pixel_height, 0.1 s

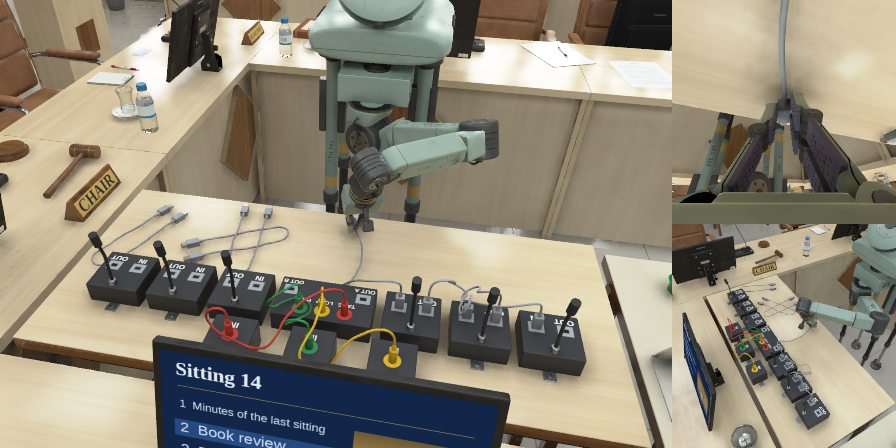R 58 792 1076, -8 88 47, -99 0 -17, 14. Base. Camera 827, 1 60 80, 100 -1 0

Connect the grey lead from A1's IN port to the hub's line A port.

R355213059486498497486 B500500500
